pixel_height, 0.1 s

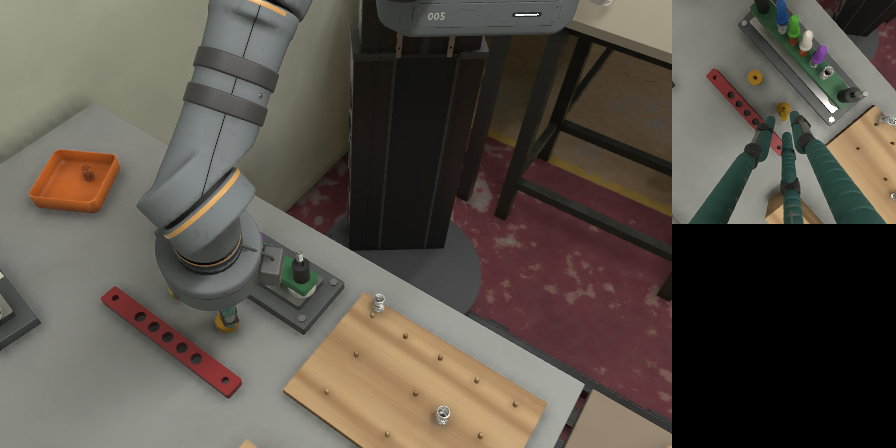R -140 645 407, -10 96 27, 60 -16 78, 28. Base. Camera 737, 0 77 64, 100 0 0

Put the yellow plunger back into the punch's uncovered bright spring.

R223304086500500501500 B500500500
